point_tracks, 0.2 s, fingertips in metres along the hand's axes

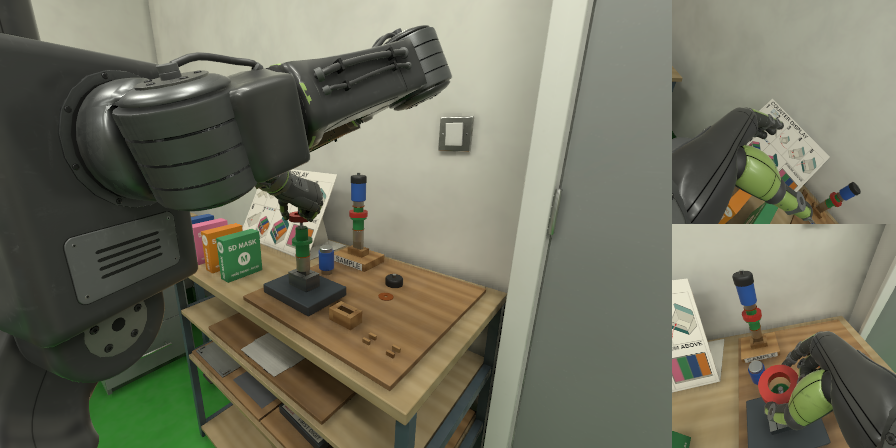R -82 -23 749, -15 59 79, 96 -10 26, 31, tips 16 15 124, 15 78 125, 6 44 63, -10 42 56, -22 41 51. L -445 -242 809, 96 18 24, 17 31 -94, 96, tips 15 12 123, 21 -106 124, 4 -106 125, -13 -107 122, -28 -104 102. Base. Camera 1213, -1 -96 -29
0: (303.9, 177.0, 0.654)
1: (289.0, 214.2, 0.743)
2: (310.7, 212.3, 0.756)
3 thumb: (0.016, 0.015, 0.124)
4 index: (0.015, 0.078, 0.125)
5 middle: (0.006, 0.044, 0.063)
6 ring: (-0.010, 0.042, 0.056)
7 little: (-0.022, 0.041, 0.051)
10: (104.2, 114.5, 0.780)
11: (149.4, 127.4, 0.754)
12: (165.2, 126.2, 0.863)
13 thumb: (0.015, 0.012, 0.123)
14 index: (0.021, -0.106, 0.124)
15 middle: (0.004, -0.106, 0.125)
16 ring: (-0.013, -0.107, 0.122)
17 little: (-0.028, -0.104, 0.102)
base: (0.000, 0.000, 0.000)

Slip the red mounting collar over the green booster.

0: (304.8, 181.6, 0.656)
1: (292.6, 217.6, 0.747)
2: (307.9, 216.3, 0.756)
3 thumb: (0.017, 0.036, 0.121)
4 index: (0.017, 0.057, 0.121)
5 middle: (0.006, 0.044, 0.064)
6 ring: (-0.010, 0.043, 0.056)
7 little: (-0.021, 0.041, 0.051)
10: (104.1, 114.6, 0.781)
11: (149.3, 127.5, 0.755)
12: (165.2, 126.3, 0.863)
